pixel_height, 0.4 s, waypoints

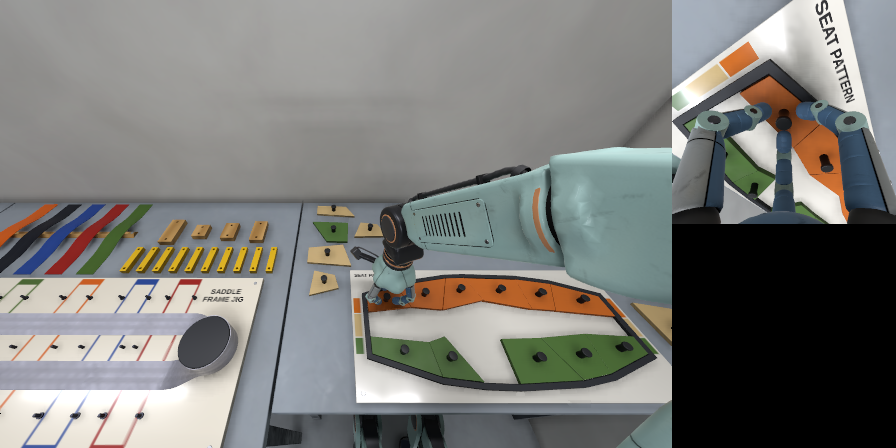R 126 525 260, 1 100 -2, 86 0 51, 31, tips 0 -24 146, 20 12 146, -20 12 146. Base. Head 0 46. Camera 562, 0 72 69, 100 0 0

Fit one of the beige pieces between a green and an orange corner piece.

R380283066500482500501t500499500i501501500m500501500 B500500500
